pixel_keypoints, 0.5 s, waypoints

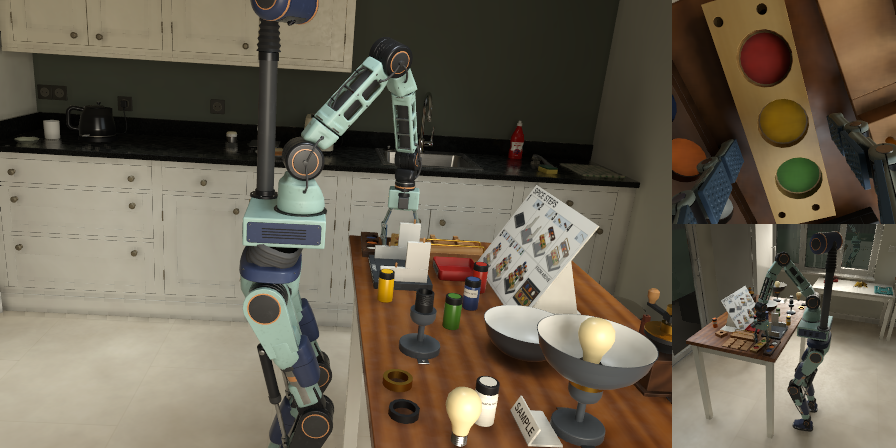R 206 63 1914, -6 96 29, 99 9 -10, 83. Base. Camera 624, 6 -96 -29

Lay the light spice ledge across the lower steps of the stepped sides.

R565475501551527500572529502
